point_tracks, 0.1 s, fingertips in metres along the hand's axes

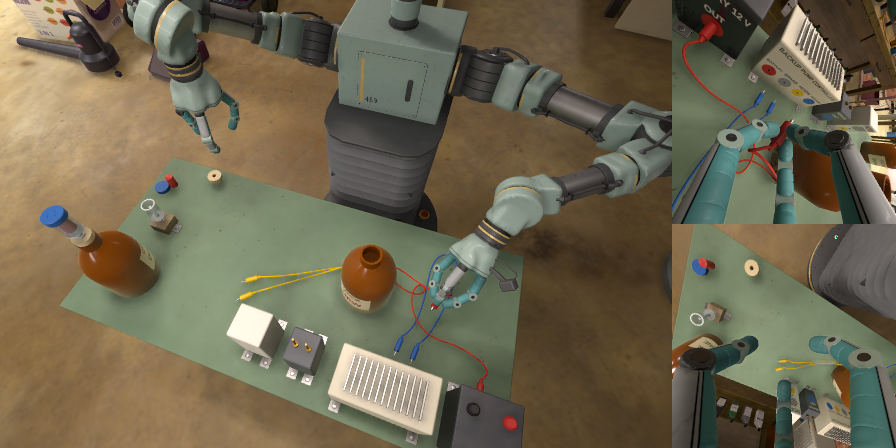R -262 -196 749, 3 51 86, 94 28 -20, 66, tips 0 -41 147, 35 20 146, -35 21 147. L 214 151 707, -49 80 34, -53 3 -85, 11, tips 0 11 145, 14 -7 146, -12 -5 146. Base. Camera 850, -3 -50 -86
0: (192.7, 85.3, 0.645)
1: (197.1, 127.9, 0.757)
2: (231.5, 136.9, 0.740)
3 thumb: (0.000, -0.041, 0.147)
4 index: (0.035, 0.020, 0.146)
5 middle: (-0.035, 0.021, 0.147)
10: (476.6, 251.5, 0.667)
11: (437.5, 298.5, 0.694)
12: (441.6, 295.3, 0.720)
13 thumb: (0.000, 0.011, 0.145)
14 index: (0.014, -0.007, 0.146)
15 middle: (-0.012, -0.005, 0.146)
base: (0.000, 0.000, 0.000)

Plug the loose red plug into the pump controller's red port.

0: (192.6, 85.3, 0.645)
1: (197.1, 127.9, 0.757)
2: (231.5, 136.9, 0.740)
5 middle: (-0.036, 0.021, 0.147)
10: (482.0, 266.6, 0.629)
11: (449.0, 321.5, 0.650)
12: (450.3, 318.2, 0.669)
13 thumb: (0.000, 0.010, 0.145)
14 index: (0.010, -0.006, 0.144)
15 middle: (-0.008, -0.005, 0.144)
base: (0.000, 0.000, -0.001)
